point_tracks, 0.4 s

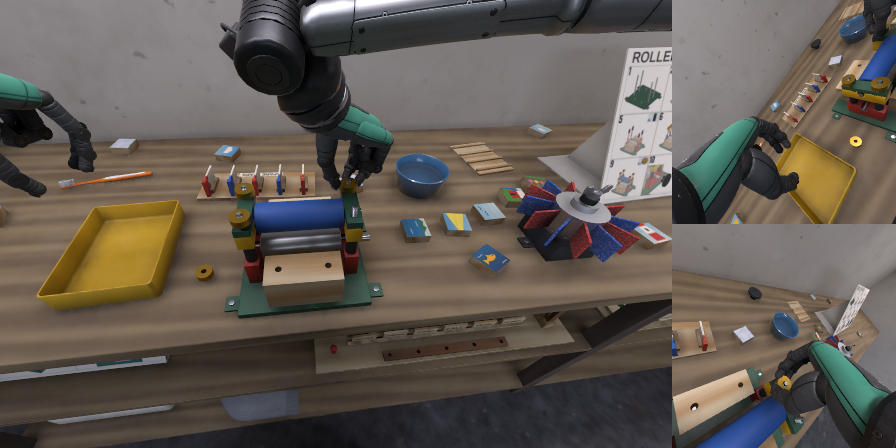R 13 -64 406, -3 69 72, 73 -48 49, 12, tips 21 36 123, 24 59 124, 6 67 126, -10 43 56, -22 42 51. L -330 -61 327, -4 71 71, -31 66 -68, 37, tips 15 -20 124, 24 -72 125, 6 -73 125, -10 -40 66, -22 -39 60. Base. Head -7 36. Camera 393, 2 -70 -71
0: (349.6, 95.9, 0.319)
1: (335.6, 183.9, 0.398)
2: (351.3, 175.1, 0.414)
3: (0.021, 0.036, 0.123)
4: (0.024, 0.059, 0.124)
5: (0.006, 0.067, 0.126)
6: (-0.010, 0.043, 0.056)
7: (-0.022, 0.042, 0.051)
10: (-36.8, 56.1, 0.242)
11: (30.4, 184.9, 0.307)
12: (79.0, 158.8, 0.346)
13: (0.015, -0.020, 0.124)
14: (0.024, -0.072, 0.125)
15: (0.006, -0.073, 0.125)
16: (-0.010, -0.040, 0.066)
17: (-0.022, -0.039, 0.060)
base: (0.000, 0.000, 0.000)
head: (-0.121, 0.621)

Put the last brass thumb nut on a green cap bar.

0: (352.3, 97.0, 0.316)
1: (341.2, 184.4, 0.397)
2: (351.2, 179.1, 0.406)
3: (0.019, 0.054, 0.117)
4: (0.022, 0.051, 0.122)
5: (0.006, 0.051, 0.120)
6: (-0.010, 0.044, 0.056)
7: (-0.021, 0.041, 0.051)
10: (-39.4, 54.3, 0.239)
11: (29.2, 184.6, 0.305)
12: (78.2, 158.3, 0.344)
13: (0.016, -0.020, 0.124)
17: (-0.021, -0.039, 0.060)
head: (-0.123, 0.621)
